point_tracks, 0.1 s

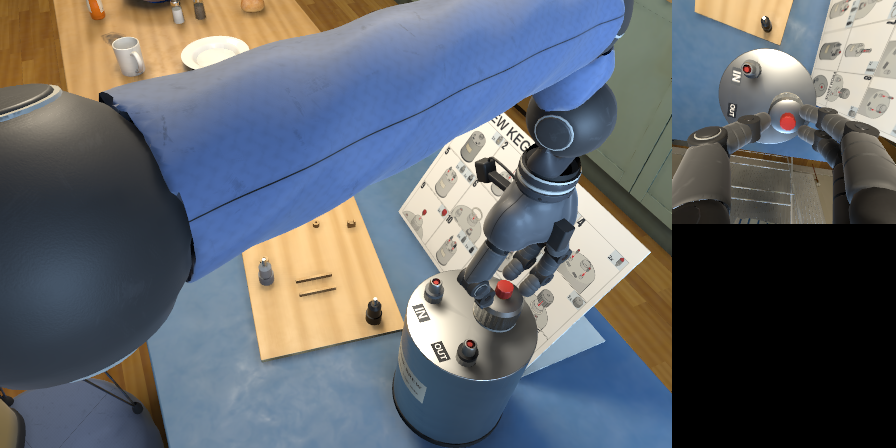R 213 78 696, -1 68 74, 87 -36 34, 36, tips 0 -29 176, 15 30 178, -15 30 178. Base. Camera 845, 0 -68 -73
0: (527.4, 220.2, 0.608)
1: (485.0, 293.3, 0.687)
2: (518.6, 275.7, 0.706)
3: (0.000, -0.029, 0.176)
4: (0.015, 0.030, 0.178)
5: (-0.015, 0.030, 0.178)
base: (0.000, 0.000, 0.000)

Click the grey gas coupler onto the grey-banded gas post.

0: (530.4, 214.6, 0.601)
1: (487.8, 288.8, 0.680)
2: (520.6, 271.7, 0.699)
4: (0.015, 0.028, 0.178)
5: (-0.015, 0.027, 0.178)
